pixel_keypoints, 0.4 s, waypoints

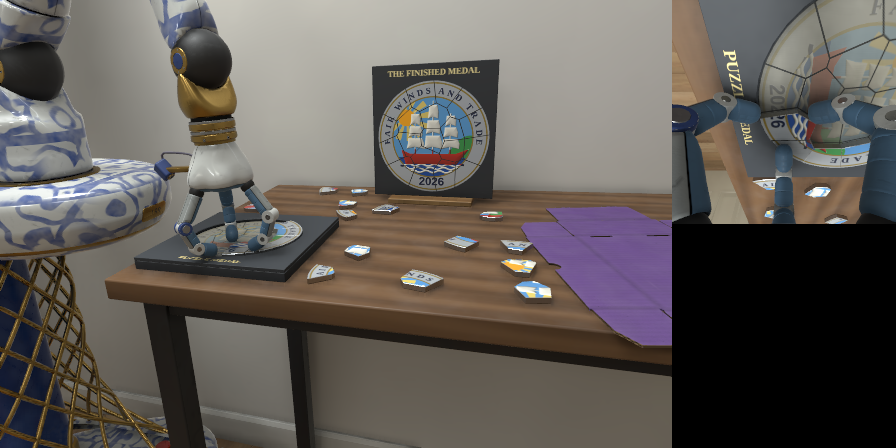R -146 34 664, 9 95 29, 74 -26 62, 49, tips 0 -31 133, 27 16 133, -29 17 135. Base. Camera 246, -5 -95 -30

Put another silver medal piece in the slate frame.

R400382520390517517432497521t500501499i500500500m500501500 B500500500
